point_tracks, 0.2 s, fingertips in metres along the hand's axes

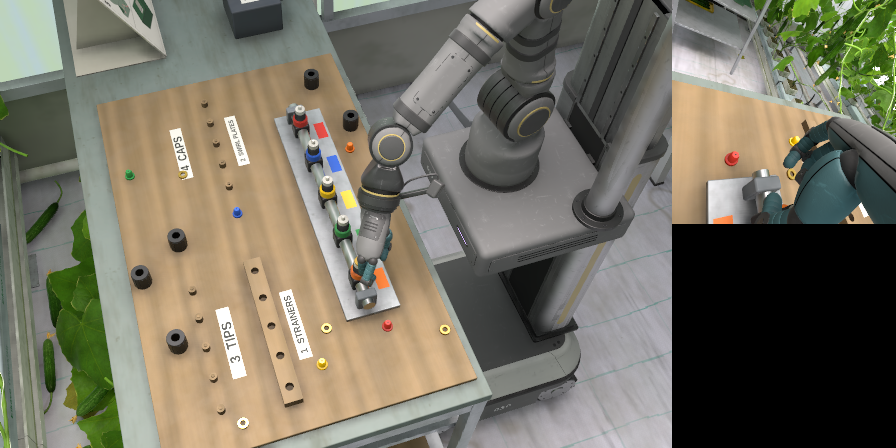R 66 74 1208, 12 60 79, -44 75 -50, 17, tips 14 18 90, 14 60 92, 6 36 61. Base. Camera 1135, 0 -57 -82
0: (370.5, 224.5, 1.112)
1: (381.2, 260.3, 1.217)
2: (371.6, 278.3, 1.198)
3 thumb: (0.014, 0.018, 0.090)
4 index: (0.014, 0.060, 0.092)
5 middle: (0.006, 0.036, 0.061)
base: (0.000, 0.000, 0.000)

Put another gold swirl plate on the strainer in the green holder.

0: (407.6, 252.6, 1.116)
1: (410.5, 284.2, 1.223)
2: (402.9, 303.0, 1.204)
4 index: (0.014, 0.060, 0.091)
5 middle: (0.006, 0.037, 0.062)
